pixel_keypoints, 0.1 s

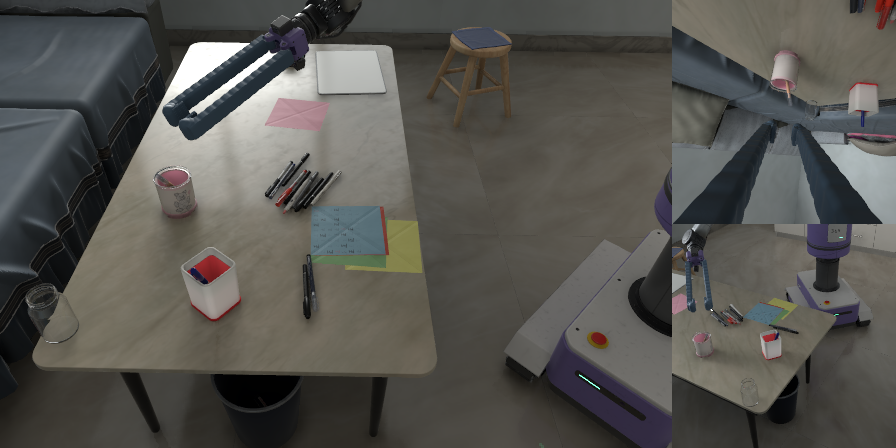R -304 -210 1057, -71 65 -27, 68 53 -51, 36. Camera 1264, 1 -74 -68

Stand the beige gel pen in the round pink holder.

R396278495344323494359339493
